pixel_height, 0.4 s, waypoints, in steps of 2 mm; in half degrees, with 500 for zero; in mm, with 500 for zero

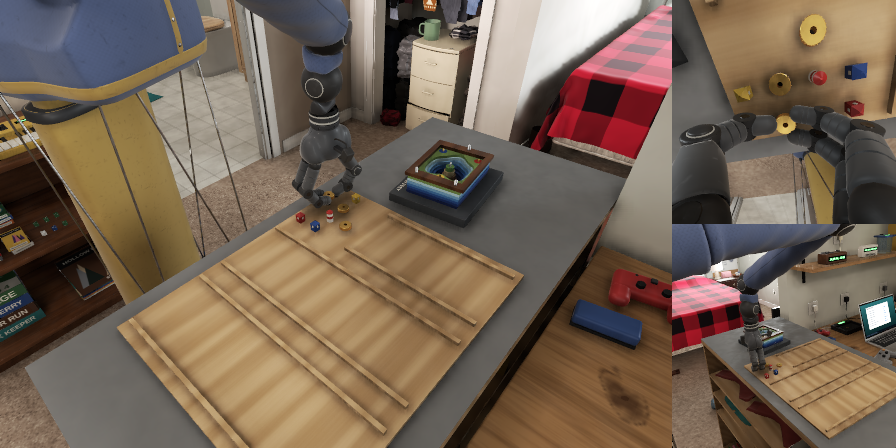R -35 556 782, 1 100 0, -85 1 -53, 13, tips 0 -20 158, 15 16 160, -15 15 160. Camera 1438, -2 63 78, 100 4 0

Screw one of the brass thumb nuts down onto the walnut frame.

R336167478500480500487t500503499i500495498m500497499
